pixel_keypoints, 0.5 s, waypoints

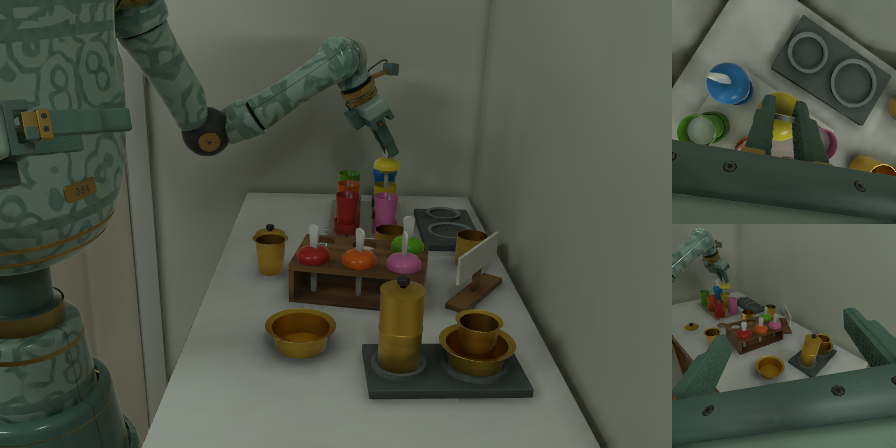R -237 -89 672, 75 -15 65, 65 -7 -76, 110. L 108 -152 1394, 46 75 47, 34 34 -88, 18. Base. Camera 1326, 2 -94 -35

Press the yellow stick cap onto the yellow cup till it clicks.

R131375500 L525341511553415515549412504 B500500500
